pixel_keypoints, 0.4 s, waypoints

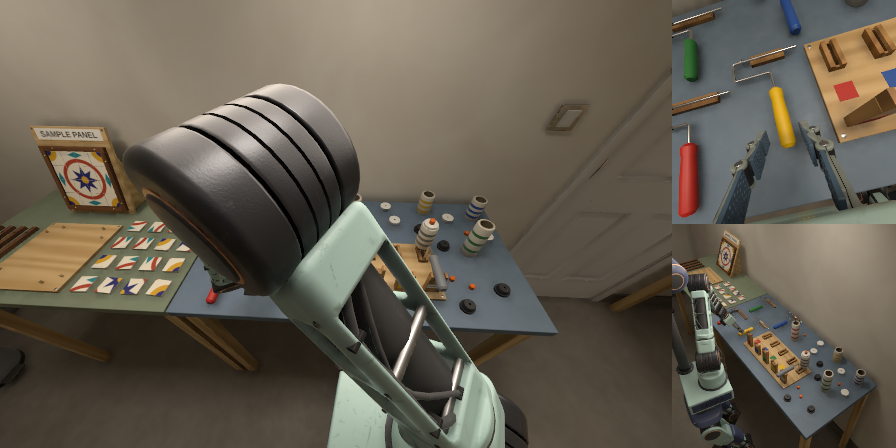R -194 160 697, 3 25 97, 100 4 -4, 50. Base. Camera 675, 0 -70 -72

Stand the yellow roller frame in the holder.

R426583541430583534448584535 B500500500
